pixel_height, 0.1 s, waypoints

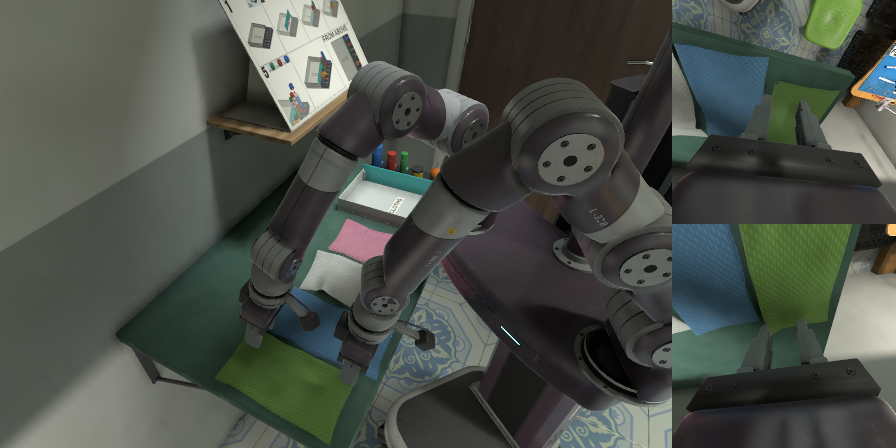R -151 628 447, -26 96 7, -39 -4 -92, 36. L 21 627 372, -18 98 4, -40 -3 -92, 36. Base. Camera 704, -1 64 77, 100 1 0

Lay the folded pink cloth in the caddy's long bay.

R259334079494496489500 L354368080495496492500 B500500500
